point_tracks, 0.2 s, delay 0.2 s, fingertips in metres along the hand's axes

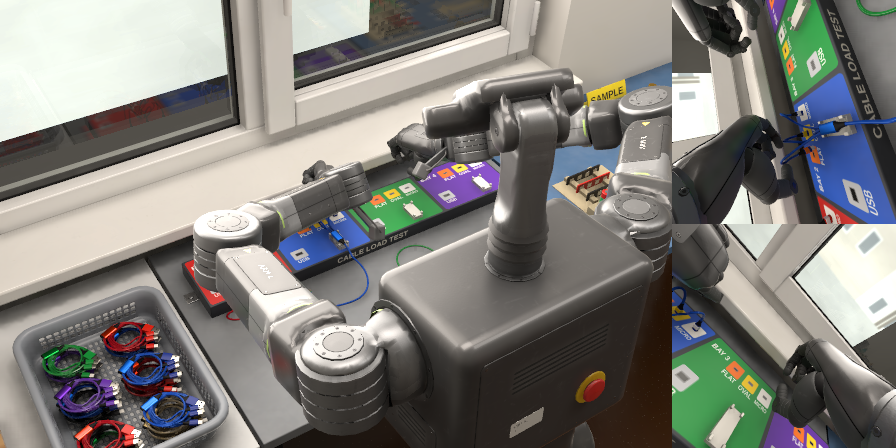R 138 -111 1738, -12 50 85, -65 -70 32, 5, tips 18 32 107, 18 62 108, 6 43 74, -10 40 66, -21 39 59. L -61 -34 1663, -68 37 63, -41 53 -75, 15, tips 17 -26 106, 17 -68 108, 6 -43 74, -10 -40 66, -21 -39 59. Base. Camera 1160, 0 -75 -67
0: (416.8, 131.3, 1.635)
1: (408.7, 171.5, 1.734)
2: (400.1, 162.9, 1.742)
3 thumb: (0.018, 0.032, 0.107)
4 index: (0.018, 0.062, 0.108)
5 middle: (0.006, 0.043, 0.074)
6 ring: (-0.010, 0.040, 0.066)
7 little: (-0.021, 0.039, 0.059)
10: (346.4, 179.8, 1.587)
11: (299.1, 209.9, 1.650)
12: (307.0, 200.6, 1.676)
13 thumb: (0.017, -0.026, 0.106)
14 index: (0.017, -0.068, 0.108)
15 middle: (0.006, -0.043, 0.074)
16 ring: (-0.010, -0.040, 0.066)
17 little: (-0.021, -0.039, 0.059)
base: (0.000, 0.000, 0.000)

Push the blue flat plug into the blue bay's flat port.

0: (416.7, 131.3, 1.635)
1: (408.6, 171.5, 1.733)
2: (400.1, 162.9, 1.741)
10: (337.2, 157.8, 1.562)
11: (295.8, 199.1, 1.622)
12: (301.3, 188.7, 1.648)
15 middle: (0.007, -0.044, 0.074)
16 ring: (-0.010, -0.040, 0.065)
17 little: (-0.022, -0.039, 0.059)
